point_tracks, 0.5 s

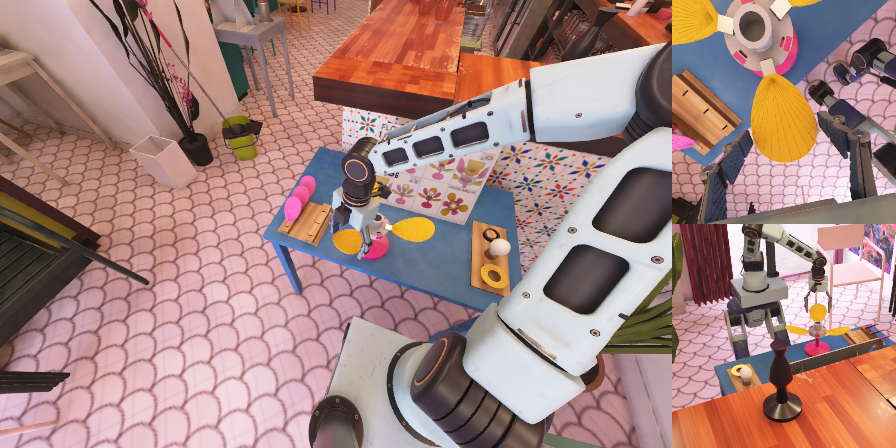R 35 48 645, -6 60 80, 67 62 -41, 100. Base. Camera 732, 0 -56 -83
0: (352.1, 213.3, 0.549)
1: (333.2, 226.5, 0.670)
2: (362.0, 253.6, 0.621)
base: (0.000, 0.000, 0.000)

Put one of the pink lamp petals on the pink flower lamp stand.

0: (347.3, 194.9, 0.520)
1: (328.1, 210.9, 0.642)
2: (357.7, 238.6, 0.595)
